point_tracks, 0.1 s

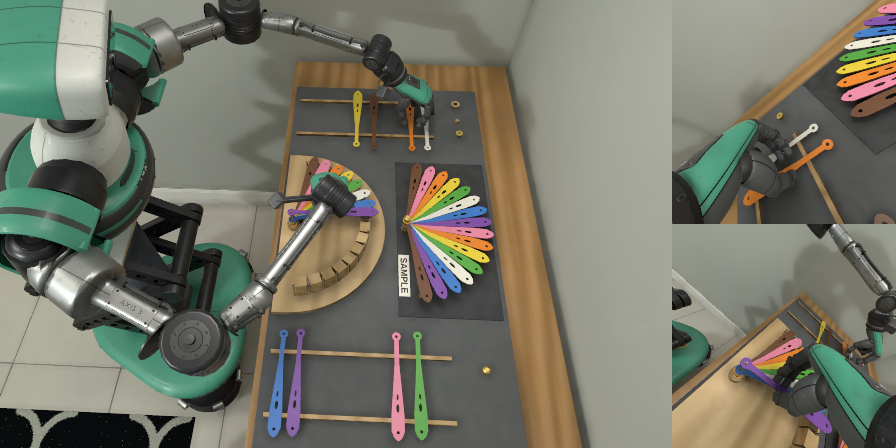R -32 -32 1062, -1 53 85, -10 -84 53, 7, tips 15 33 125, 24 55 125, 7 56 126, -10 41 61, -22 40 55. L 198 -267 1245, 1 53 85, -100 -6 5, 20, tips 15 -29 125, 23 -64 126, 6 -64 126, -10 -40 66, -21 -39 59. Base. Camera 1768, -1 -53 -85
0: (319.8, 175.1, 0.960)
1: (321.2, 213.7, 1.055)
2: (320.1, 203.5, 1.069)
3: (0.015, 0.033, 0.125)
4: (0.024, 0.055, 0.125)
5: (0.007, 0.056, 0.126)
6: (-0.010, 0.041, 0.061)
7: (-0.022, 0.040, 0.055)
10: (418.1, 84.0, 1.142)
11: (403.9, 119.4, 1.245)
12: (419.6, 120.2, 1.244)
13: (0.015, -0.029, 0.125)
14: (0.023, -0.064, 0.126)
15: (0.006, -0.064, 0.126)
16: (-0.010, -0.040, 0.066)
17: (-0.021, -0.039, 0.059)
base: (0.000, 0.000, 0.000)

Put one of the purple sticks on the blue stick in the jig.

0: (320.2, 177.8, 0.968)
1: (321.4, 214.5, 1.064)
2: (320.6, 207.1, 1.075)
3: (0.015, 0.042, 0.123)
4: (0.024, 0.053, 0.125)
5: (0.006, 0.051, 0.124)
7: (-0.021, 0.040, 0.055)
10: (418.1, 84.0, 1.142)
11: (403.9, 119.4, 1.246)
12: (419.6, 120.2, 1.244)
17: (-0.021, -0.039, 0.060)
